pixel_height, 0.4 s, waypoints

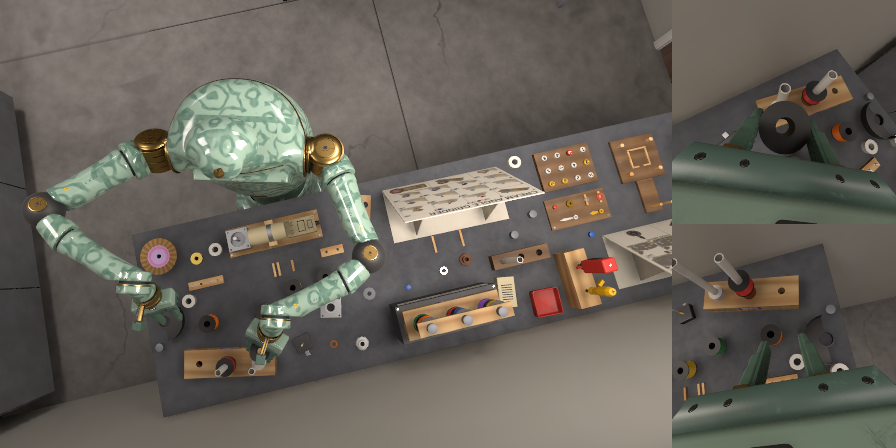R -479 1204 -133, 13 84 -52, -97 0 -23, 40. L -215 1203 -231, -32 75 -57, -87 0 49, 57. Base. Camera 1405, 1 99 12, 100 -1 0

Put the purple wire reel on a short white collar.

R170317202501500500500 L250370195485499508490 B500500500
